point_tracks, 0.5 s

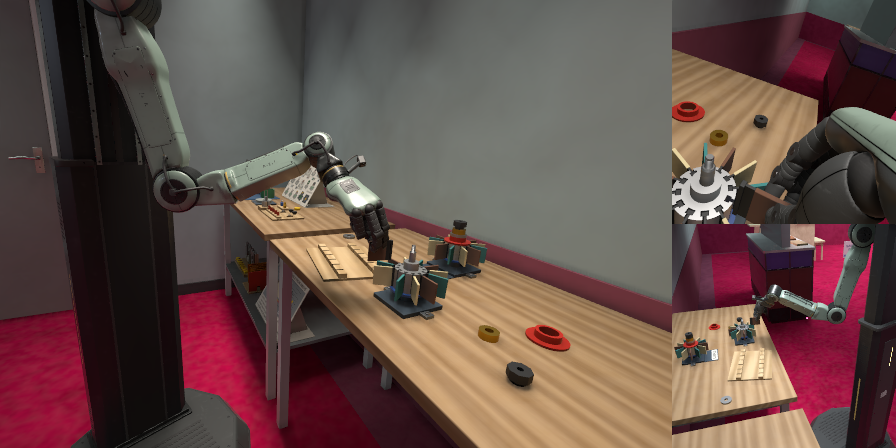R 90 43 742, 28 92 27, 39 14 -91, 0, tips 20 46 148, 31 66 150, 8 65 150, -14 51 67. Base. Camera 372, 6 -97 -24
0: (360.5, 192.2, 0.709)
1: (372.0, 240.6, 0.751)
2: (376.3, 242.3, 0.733)
3: (0.020, 0.046, 0.148)
4: (0.031, 0.066, 0.150)
5: (0.008, 0.065, 0.150)
6: (-0.014, 0.051, 0.067)
base: (0.000, 0.000, 0.000)

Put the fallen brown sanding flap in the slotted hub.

0: (373.0, 198.5, 0.694)
1: (383.9, 247.0, 0.738)
2: (389.0, 248.9, 0.720)
3: (0.021, 0.061, 0.143)
4: (0.030, 0.059, 0.147)
5: (0.007, 0.057, 0.146)
